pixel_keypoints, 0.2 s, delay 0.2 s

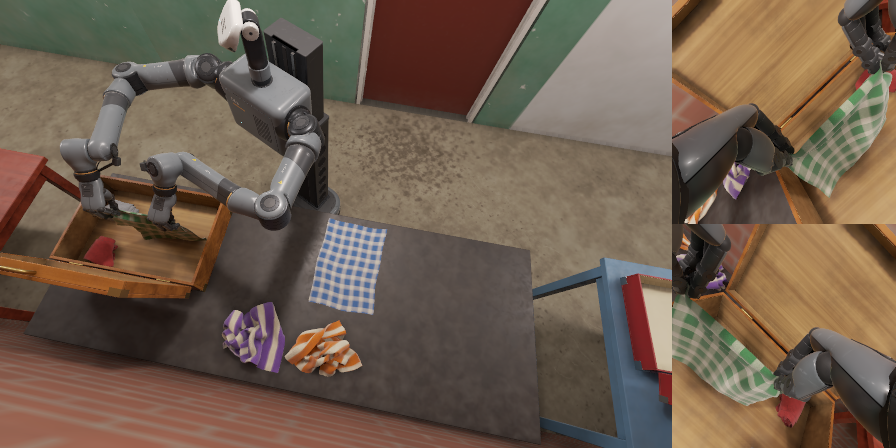R -751 -42 1069, -3 40 92, 0 92 -40, 0, tips 17 39 124, 24 51 125, 6 50 125, -13 47 121. L -561 -8 1062, -3 39 92, 34 -86 37, 0, tips 14 -40 124, 24 -52 125, 6 -51 125, -13 -48 121. Base. Camera 1999, 3 -39 -92

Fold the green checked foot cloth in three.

R262448525286469522285477522t506540476i498474486m500488493r499501500 L322464525341484522337492523t509457475i498526486m500514492r500500500 B500500500
